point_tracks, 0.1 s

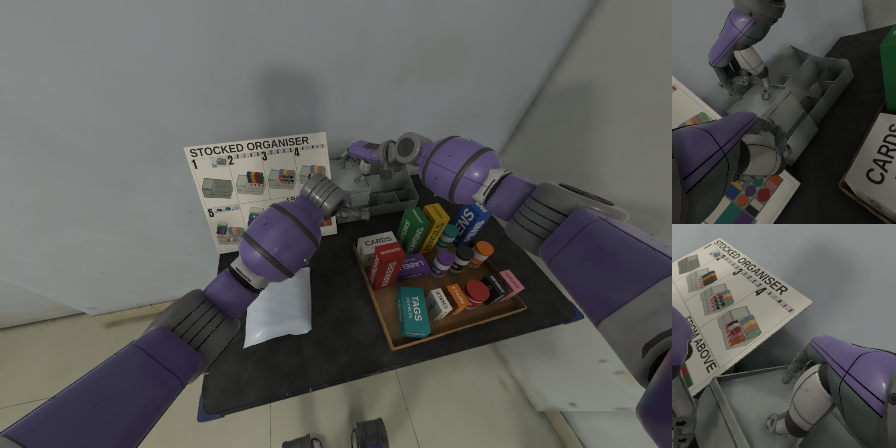R 44 -157 685, -27 40 88, -68 -72 12, 28, tips 15 18 124, 15 77 125, 6 44 75, -10 40 66. L 13 -8 633, 0 62 79, -20 77 -61, 0, tips 32 -78 95, 28 -110 121, 5 -40 64, -10 -38 58. Base. Head -11 50. Camera 1320, 0 -64 -77
0: (364.6, 143.7, 0.580)
1: (354.8, 177.0, 0.683)
2: (344.1, 166.1, 0.688)
3: (0.015, 0.018, 0.124)
4: (0.015, 0.077, 0.125)
5: (0.006, 0.044, 0.075)
6: (-0.010, 0.040, 0.066)
10: (340.3, 188.6, 0.538)
11: (339.0, 222.7, 0.626)
12: (340.4, 217.3, 0.639)
13: (0.032, -0.078, 0.095)
14: (0.028, -0.110, 0.121)
15: (0.005, -0.040, 0.064)
16: (-0.010, -0.038, 0.058)
base: (0.000, 0.000, 0.000)
head: (-0.184, 0.872)

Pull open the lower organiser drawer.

0: (364.1, 144.8, 0.583)
1: (354.5, 177.9, 0.685)
2: (343.6, 166.8, 0.691)
3: (0.014, 0.017, 0.125)
10: (340.3, 188.6, 0.539)
11: (339.0, 222.7, 0.627)
12: (340.4, 217.3, 0.639)
16: (-0.010, -0.037, 0.059)
